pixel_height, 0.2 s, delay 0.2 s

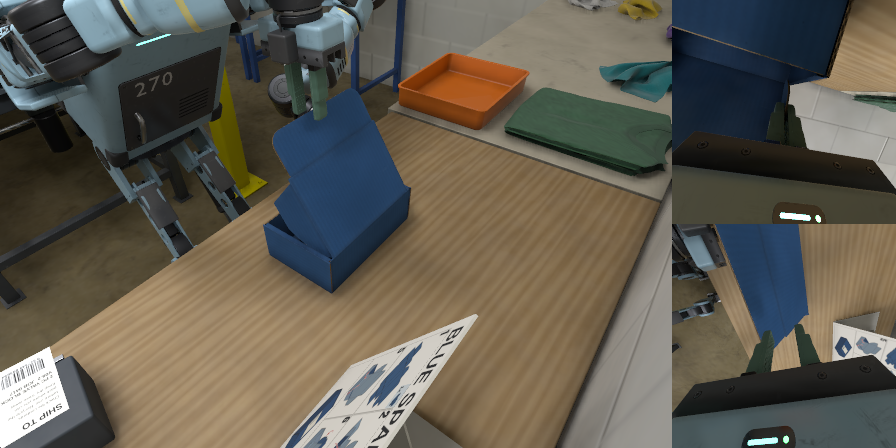R -50 293 574, 4 100 -5, 78 -6 -62, 30. L 41 470 712, 75 35 -57, 59 5 81, 3. Base. Camera 595, -2 68 74, 100 4 0

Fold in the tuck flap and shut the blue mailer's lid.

R319126271505506505500 L365155124500500501502 B500500500
